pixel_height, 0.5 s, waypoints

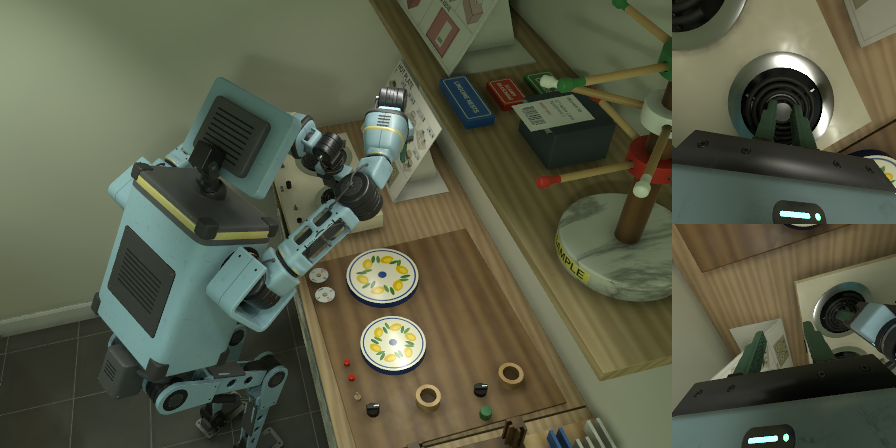R 96 1180 1445, 0 100 1, -97 0 -23, 52. L -62 1328 1482, 12 98 17, 83 -1 -55, 20. Base. Camera 1420, -4 70 71, 100 6 0

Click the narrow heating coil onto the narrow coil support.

R391159240501500500500 L339191094500500499537 B500500500
